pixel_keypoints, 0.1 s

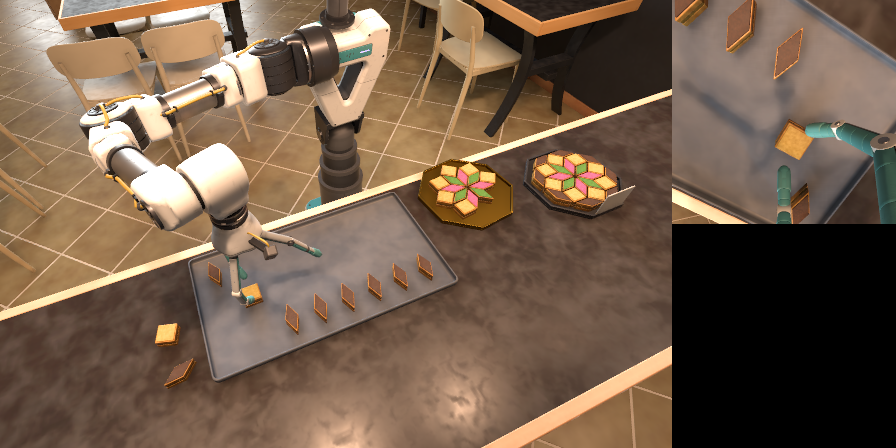R -163 119 782, 3 64 77, -92 32 -23, 122, tips 0 -138 177, 29 17 200, -27 16 199. Base. Camera 721, -4 -64 -77

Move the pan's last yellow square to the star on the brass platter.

R406536503450570502386607504t500501500i499500500m500500500 B500500500
